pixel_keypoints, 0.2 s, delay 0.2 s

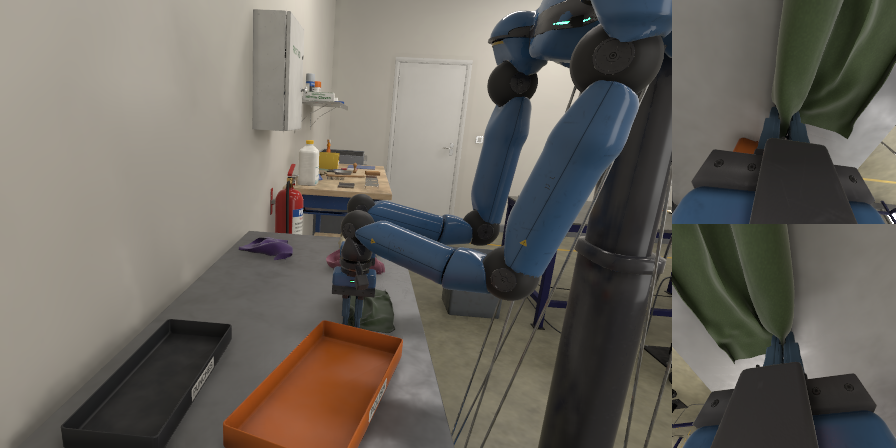R 54 174 1174, -6 97 24, -100 -8 7, 6. L 35 224 974, -6 97 25, 100 7 -6, 16. Base. Camera 469, 5 -97 -24

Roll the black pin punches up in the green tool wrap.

R521530500521592500515591500 L518570500520644500509642500 B500500500
